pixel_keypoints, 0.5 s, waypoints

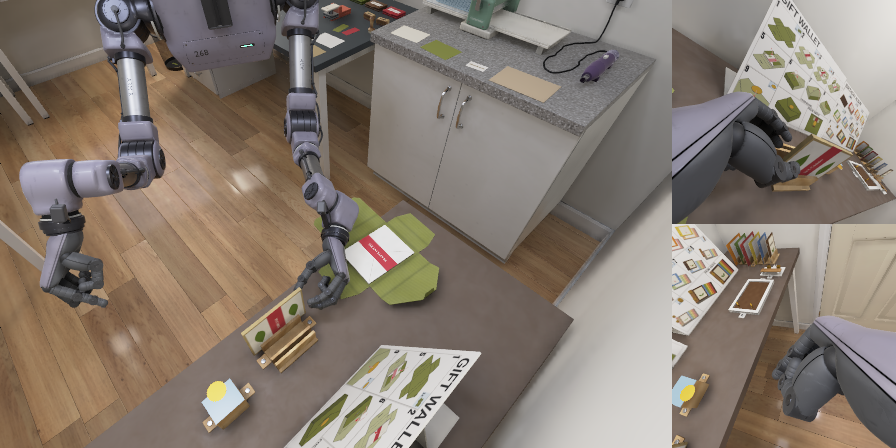R -428 139 668, 61 69 39, -69 70 -16, 0, tips 21 44 81, 20 47 125, 5 43 74, -11 40 66, -27 38 60. L -61 147 769, -71 66 -24, -68 -56 47, 28, tips 15 -25 125, 22 -69 125, 5 -68 125, -11 -40 66, -27 -38 59. Base. Camera 765, -2 -63 -78

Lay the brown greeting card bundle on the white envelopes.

R206548500t500500500i500500500m500500500r500500500l500500500 L504552490457601488471621491t500498500i500501500m500501500r500500500l500500500 B500500500
